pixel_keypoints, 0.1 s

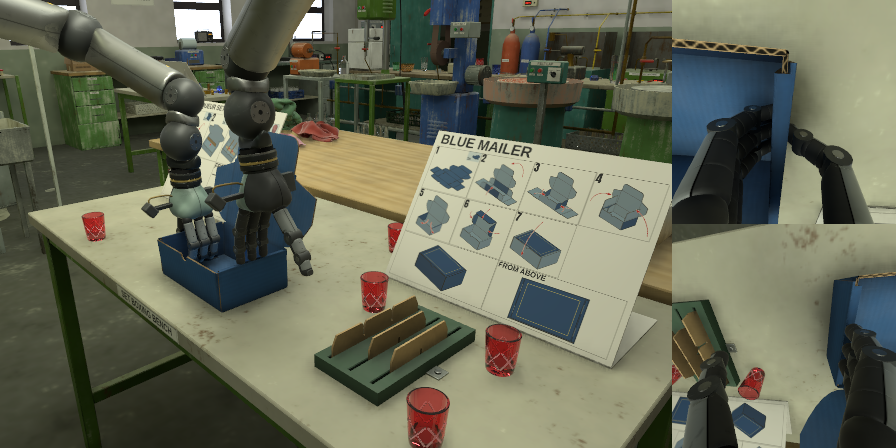R -96 56 859, 14 96 25, -66 -10 74, 126, tips 0 -76 145, 23 75 146, 0 75 146, -23 74 146. L -288 61 1086, 2 94 34, -68 -23 69, 4, tips 0 7 142, 23 -15 146, 0 -15 146, -23 -15 146. Base. Camera 1220, -1 -94 -33

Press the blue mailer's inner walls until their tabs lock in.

R425451505468565498417552501t500500500i500497502m500497502r500497501 L352464503357547501361549505t500490495i500510495m500511496r500511496 B500500500
